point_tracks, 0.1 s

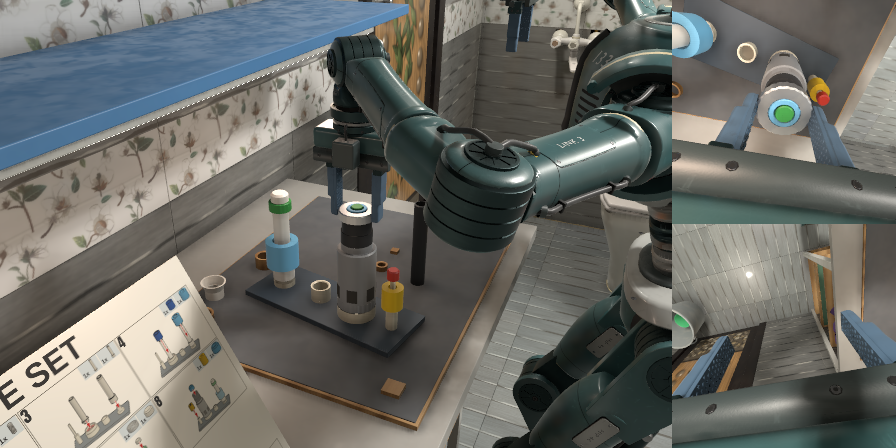R 376 -379 1247, 1 89 46, -45 41 -79, 110. L 30 -22 863, 2 89 46, 90 19 -40, 52. Base. Camera 1427, -1 -89 -46
0: (524.8, -23.1, 1.192)
1: (523.4, 34.3, 1.298)
2: (510.2, 45.1, 1.195)
10: (355.7, 126.8, 0.808)
11: (379.1, 212.1, 0.848)
12: (333.2, 203.2, 0.877)
base: (0.000, 0.000, 0.000)

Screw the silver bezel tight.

0: (524.2, -22.8, 1.192)
1: (522.9, 34.5, 1.298)
2: (509.7, 45.3, 1.195)
10: (356.4, 135.4, 0.813)
11: (374.2, 221.4, 0.849)
12: (339.4, 209.1, 0.886)
